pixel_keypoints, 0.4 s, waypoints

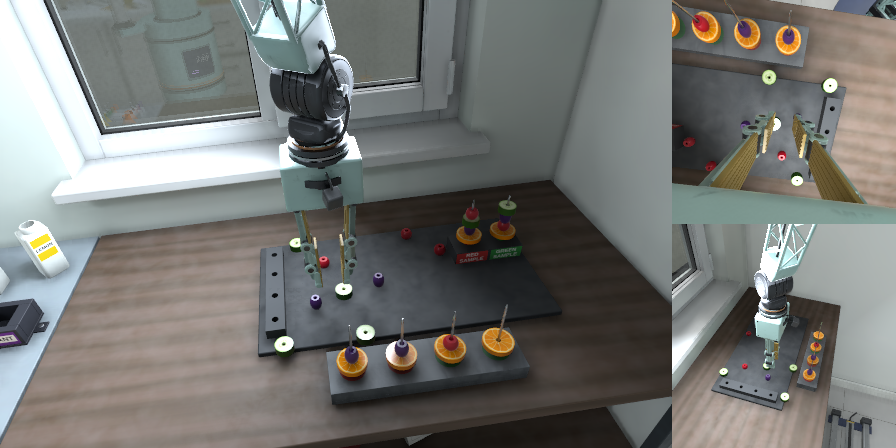R -8 83 794, 7 80 60, -99 12 -5, 37. Base. Camera 659, -7 -79 -61

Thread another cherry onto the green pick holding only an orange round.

R480458646499527635471532635 B500500500
